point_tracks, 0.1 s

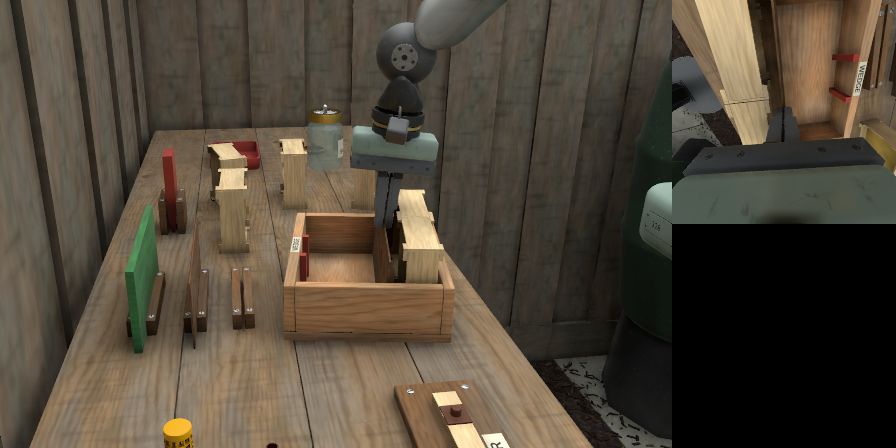R 66 -9 917, -10 92 37, -99 -10 -3, 1. Camera 437, 1 -93 -37
0: (394.5, 132.6, 0.873)
1: (390.3, 217.4, 0.917)
2: (375.0, 215.8, 0.917)

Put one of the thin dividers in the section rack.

0: (394.4, 132.6, 0.873)
1: (395.6, 217.9, 0.917)
2: (369.7, 215.3, 0.916)
